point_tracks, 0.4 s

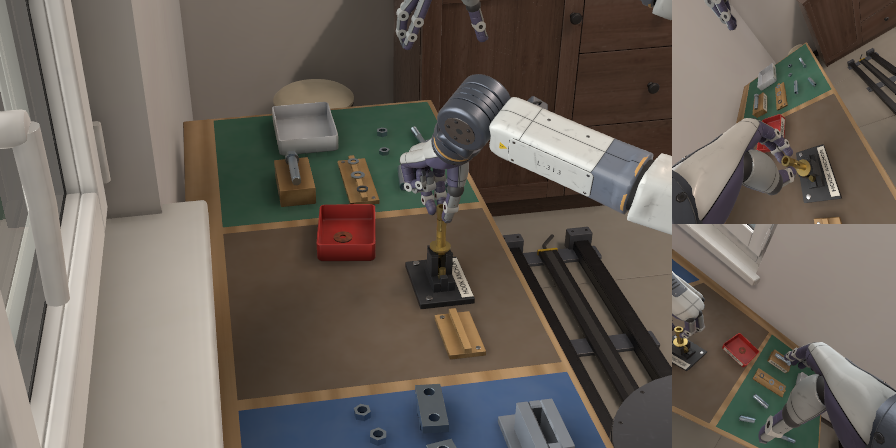R 166 -285 1525, 3 85 53, -99 10 -10, 96, tips 15 -12 123, 21 106 124, 4 106 125, -13 107 122, -28 104 102. L 149 -22 1403, 4 85 52, 39 47 -79, 13, tips 15 -33 124, 24 -62 125, 6 -60 125, -10 -42 56, -22 -42 51. Camera 867, -3 -85 -53
0: (445.8, -41.0, 1.461)
1: (480.5, 33.5, 1.530)
2: (406.2, 39.6, 1.519)
3: (0.015, -0.012, 0.123)
4: (0.021, 0.106, 0.124)
5: (0.004, 0.106, 0.125)
6: (-0.013, 0.107, 0.122)
7: (-0.028, 0.104, 0.102)
10: (442.5, 130.5, 1.341)
11: (446.8, 212.8, 1.390)
12: (435.5, 202.0, 1.416)
13: (0.015, -0.033, 0.124)
14: (0.024, -0.062, 0.125)
15: (0.006, -0.060, 0.125)
16: (-0.010, -0.042, 0.056)
17: (-0.022, -0.042, 0.051)

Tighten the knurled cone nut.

0: (446.1, -41.4, 1.461)
1: (480.7, 33.1, 1.530)
2: (406.4, 39.2, 1.518)
10: (443.2, 130.1, 1.341)
11: (453.0, 208.9, 1.398)
12: (429.9, 204.6, 1.411)
13: (0.016, -0.032, 0.124)
14: (0.024, -0.061, 0.125)
15: (0.006, -0.062, 0.125)
16: (-0.010, -0.042, 0.057)
17: (-0.021, -0.041, 0.051)
